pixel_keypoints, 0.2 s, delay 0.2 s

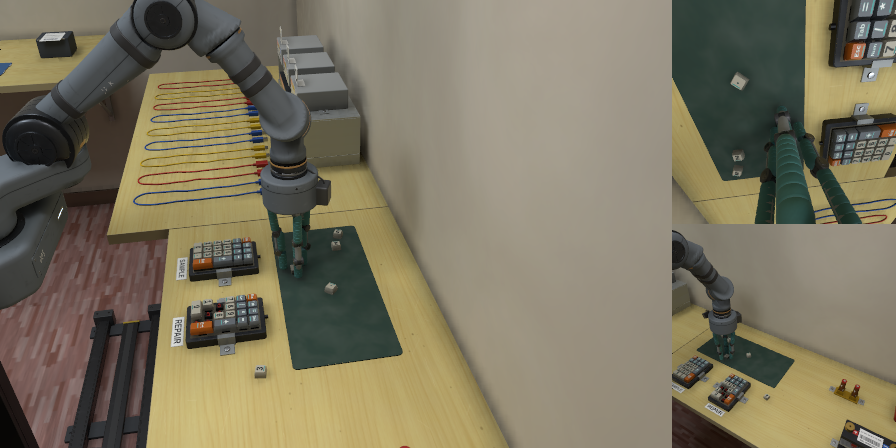R -79 76 1116, 1 84 54, -66 41 -63, 30. Base. Camera 687, -1 -84 -54

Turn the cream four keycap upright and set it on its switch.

R455469493467541494449558494 B500500500
